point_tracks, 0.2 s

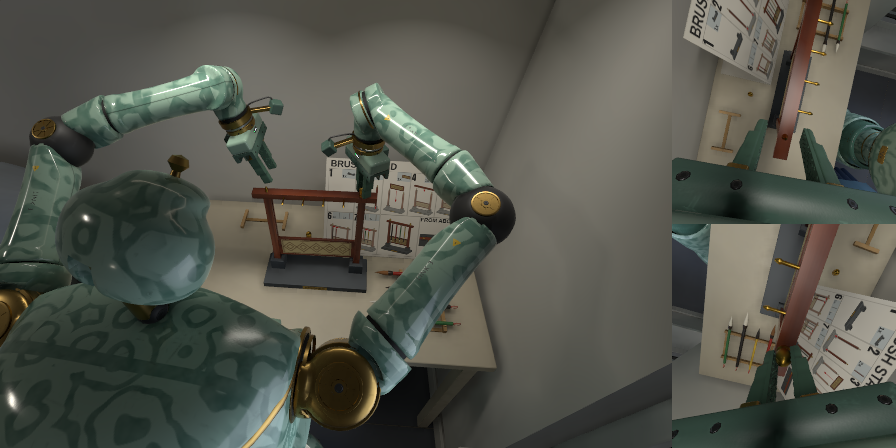R 65 -80 819, -1 66 75, -44 -68 59, 17. L -155 -122 805, 33 64 69, -6 75 -66, 40. Base. Camera 893, 2 -67 -74
0: (366.8, 146.3, 0.729)
1: (366.6, 193.6, 0.808)
2: (358.9, 183.8, 0.830)
10: (240.8, 126.2, 0.722)
11: (265.0, 178.4, 0.785)
12: (270.1, 161.5, 0.825)
base: (0.000, 0.000, 0.000)

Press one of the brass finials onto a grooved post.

0: (366.5, 148.2, 0.732)
1: (364.6, 192.9, 0.816)
2: (360.3, 187.5, 0.828)
10: (241.4, 119.6, 0.734)
11: (265.0, 172.3, 0.795)
12: (270.4, 154.6, 0.839)
